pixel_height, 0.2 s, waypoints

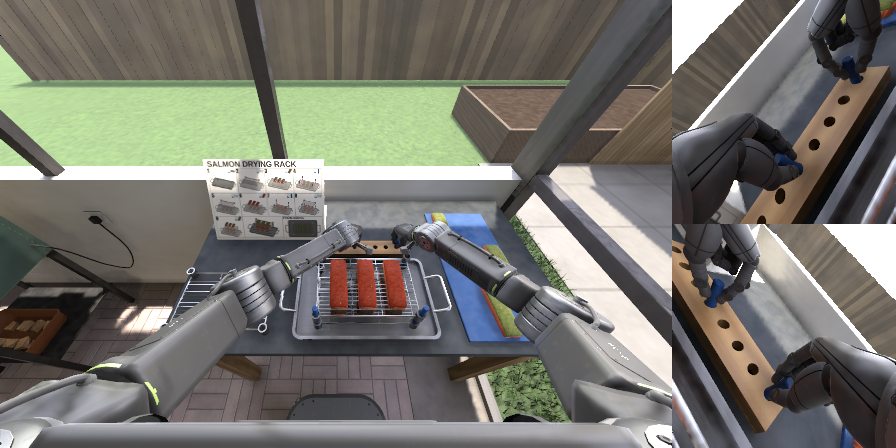R 220 654 479, -2 100 8, -34 -8 94, 6, tips 13 30 105, 20 48 105, 6 51 106, -8 33 54, -18 34 48. L 69 655 479, 3 100 7, -34 7 -94, 6, tips 13 -30 104, 20 -46 105, 6 -50 105, -8 -34 53, -18 -33 47. Base. Head 0 49. Camera 702, 0 75 66, 100 0 0

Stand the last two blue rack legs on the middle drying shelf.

R398237077500500500494t501512496i499495498m499492497r500500498l500500498 L355237076500500500494t501490496i499504498m500505498r500500498l500500498 B500500500
